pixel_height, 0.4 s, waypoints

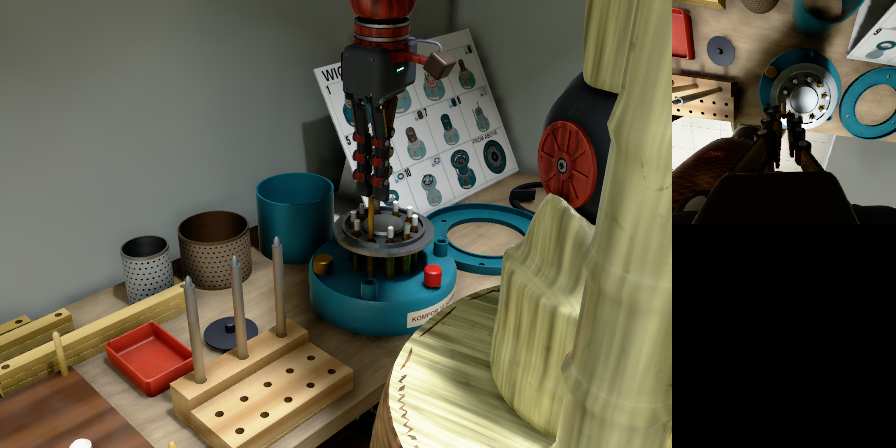R 50 365 812, -1 100 1, 57 0 82, 7. Camera 564, 0 46 89, 100 1 0

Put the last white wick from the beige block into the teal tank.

R375203169500500500493
